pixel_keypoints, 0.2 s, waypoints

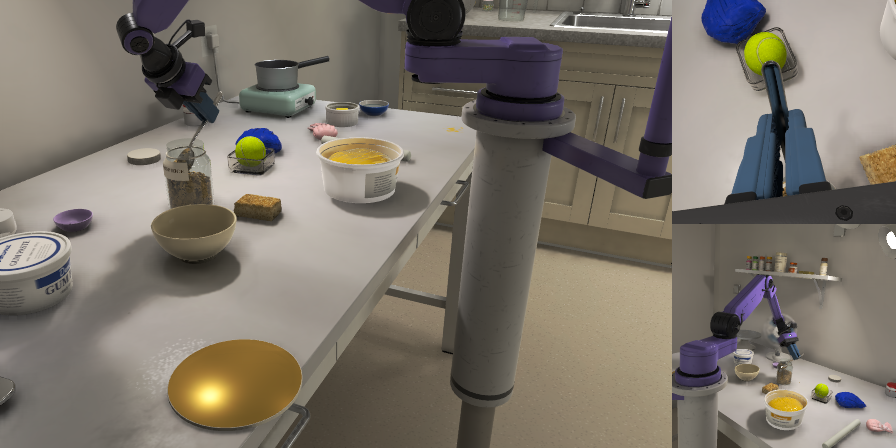R -238 -206 1117, 33 40 85, 87 21 -44, 10. Camera 462, 0 -90 -43

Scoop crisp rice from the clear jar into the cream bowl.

R343258512371325505380326509
